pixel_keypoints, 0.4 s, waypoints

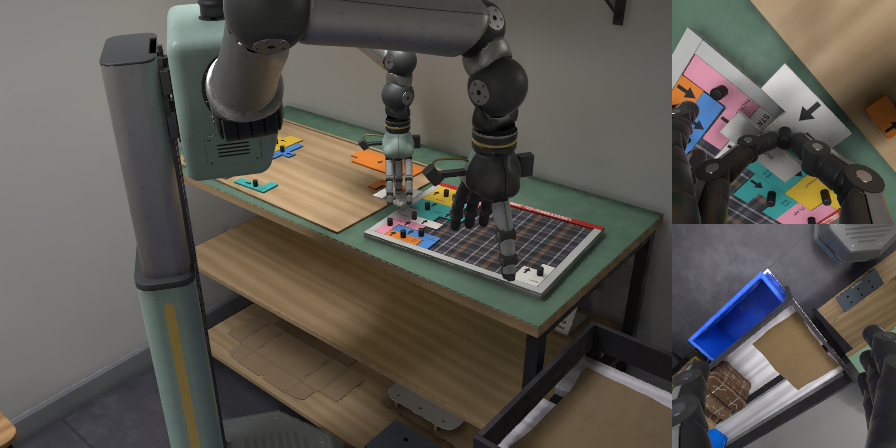R 219 26 1046, 5 88 48, -20 -46 86, 126, tips 0 -75 145, 23 74 147, 0 74 147, -23 74 147. L 155 -95 1799, 4 89 46, 4 -46 89, 7, tips 0 14 144, 23 -78 145, 0 -11 146, -23 -77 145. Base. Camera 873, -5 -88 -48

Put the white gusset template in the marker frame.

R654413500670564500632491500i500500500m500500500r500500500 L581383477579450474584454480t500478489i500499499m500533480r500500500 B500500500
